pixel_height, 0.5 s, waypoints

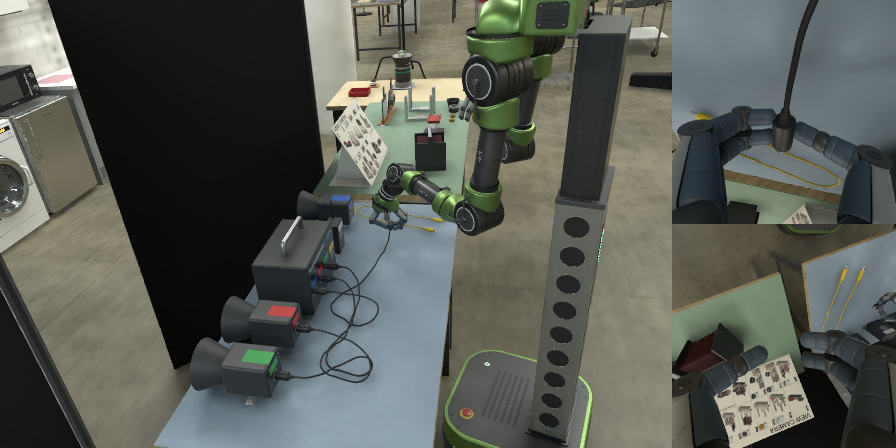R 427 694 1947, -34 93 -11, -39 -25 -89, 32, tips 0 -25 129, 12 24 130, -12 24 130. L 99 934 1590, 13 98 18, -98 11 15, 15, tips 0 16 127, 12 -16 130, -12 -16 130. Base. Camera 983, -5 49 87, 99 10 0

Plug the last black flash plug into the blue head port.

R464119289500500500501t500500500i500500500m500500499 L378214069503412489485t500480487i500518490m500517490 B500500500
